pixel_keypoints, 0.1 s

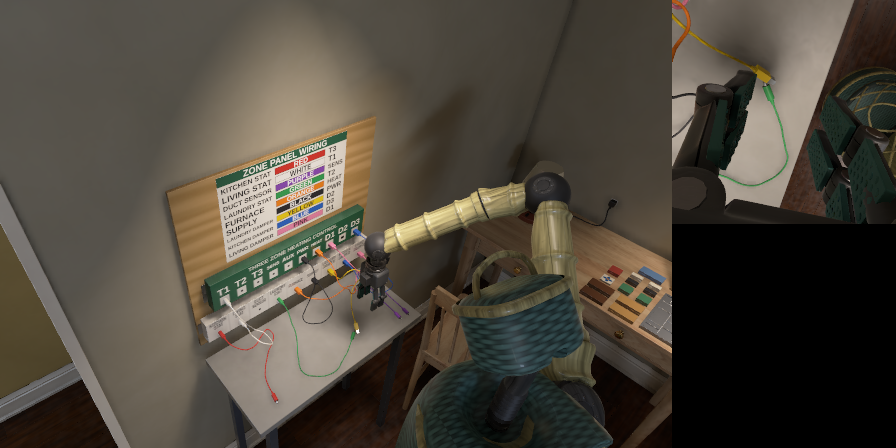R 115 246 1528, -6 78 63, 62 52 -59, 54. Camera 1332, 5 -78 -63

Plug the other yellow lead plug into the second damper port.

R535578509522609503542623514
